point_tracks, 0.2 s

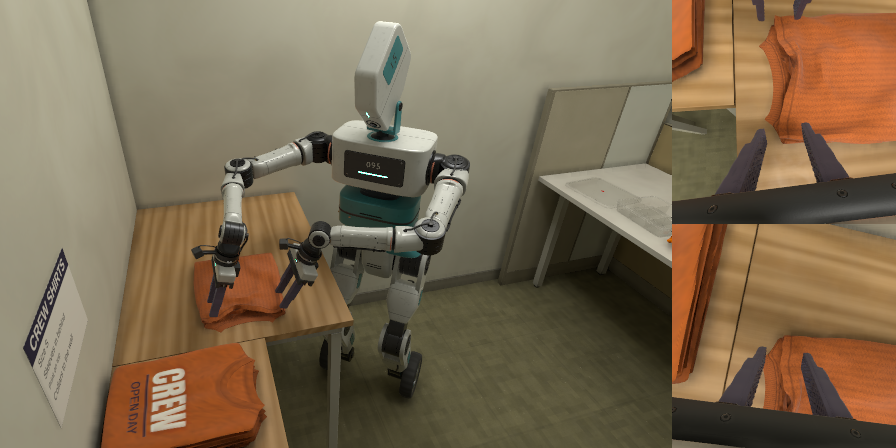R -365 243 1343, -32 84 43, -32 -52 79, 50. L -165 223 1386, -47 75 47, -31 -64 71, 50. Base. Camera 1771, 2 -85 -52
0: (220.7, 272.7, 1.291)
1: (213.3, 313.0, 1.315)
2: (210.9, 297.1, 1.371)
10: (298.1, 268.4, 1.330)
11: (278.7, 287.5, 1.411)
12: (284.0, 304.7, 1.361)
base: (0.000, 0.000, 0.000)

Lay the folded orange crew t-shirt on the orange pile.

0: (217.4, 269.6, 1.305)
1: (209.8, 309.2, 1.330)
2: (208.3, 293.5, 1.386)
10: (293.9, 266.5, 1.337)
11: (275.3, 285.2, 1.420)
12: (279.7, 302.3, 1.370)
base: (0.000, 0.000, 0.024)
